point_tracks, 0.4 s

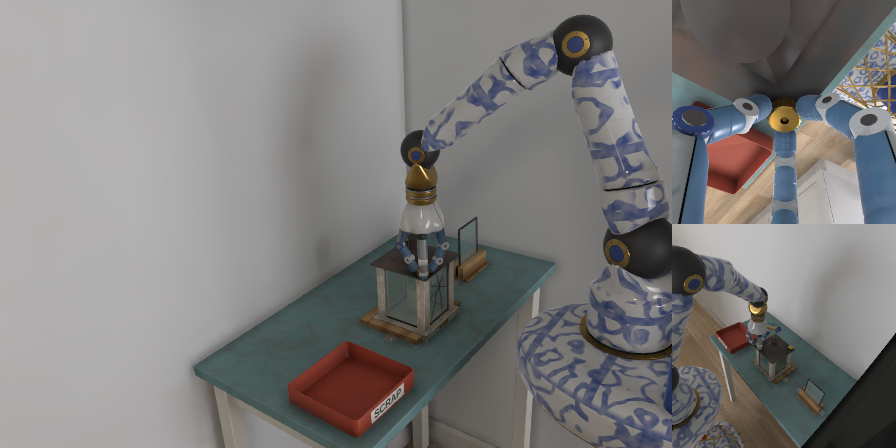R 178 90 1275, 7 91 40, 80 18 -57, 22, tips 0 -19 146, 16 10 146, -16 11 147. Base. Camera 773, -7 -91 -40
0: (420.5, 212.8, 1.227)
1: (412.7, 264.5, 1.287)
2: (430.8, 269.1, 1.263)
3: (0.000, -0.019, 0.146)
4: (0.016, 0.010, 0.146)
5: (-0.016, 0.011, 0.147)
base: (0.000, 0.000, 0.000)

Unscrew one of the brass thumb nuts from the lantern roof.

0: (420.9, 212.0, 1.226)
1: (412.4, 262.5, 1.291)
2: (431.8, 269.7, 1.256)
3: (0.000, -0.023, 0.146)
4: (0.020, 0.012, 0.146)
5: (-0.021, 0.012, 0.146)
